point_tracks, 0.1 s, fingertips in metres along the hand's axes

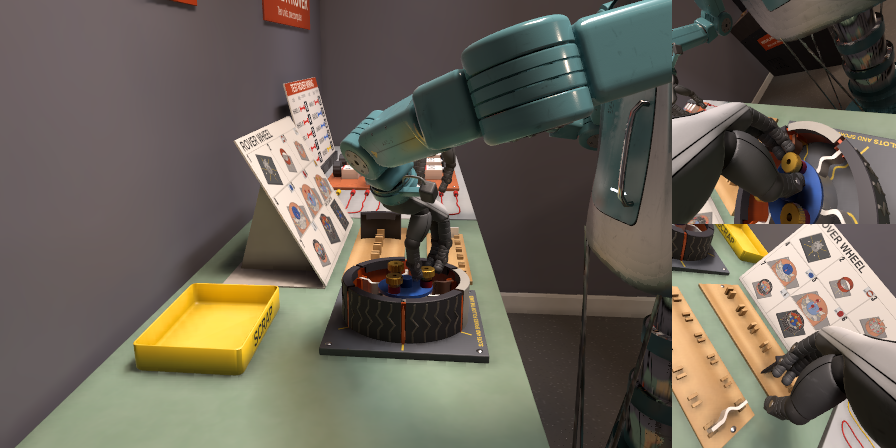R 212 -79 1273, 2 96 28, -98 8 -20, 24, tips 15 27 124, 24 66 125, 6 66 125. L 134 65 876, 2 96 27, -66 22 -72, 27, tips 15 -26 124, 23 -68 125, 7 -68 125. Base. Camera 387, -2 -96 -27
0: (433.9, 130.8, 1.240)
1: (442.3, 185.7, 1.277)
2: (423.1, 187.1, 1.269)
3 thumb: (0.015, 0.027, 0.124)
4 index: (0.024, 0.066, 0.125)
5 middle: (0.006, 0.066, 0.125)
10: (426.3, 188.0, 0.844)
11: (415.7, 271.1, 0.859)
12: (433.1, 262.5, 0.894)
13 thumb: (0.015, -0.026, 0.124)
14 index: (0.023, -0.068, 0.125)
15 middle: (0.007, -0.068, 0.125)
base: (0.000, 0.000, 0.000)

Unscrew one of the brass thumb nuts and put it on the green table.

0: (434.0, 130.8, 1.240)
1: (442.3, 185.7, 1.277)
2: (423.1, 187.1, 1.269)
10: (426.9, 188.0, 0.845)
11: (410.9, 268.7, 0.870)
12: (438.7, 264.4, 0.885)
13 thumb: (0.014, -0.025, 0.124)
14 index: (0.023, -0.067, 0.125)
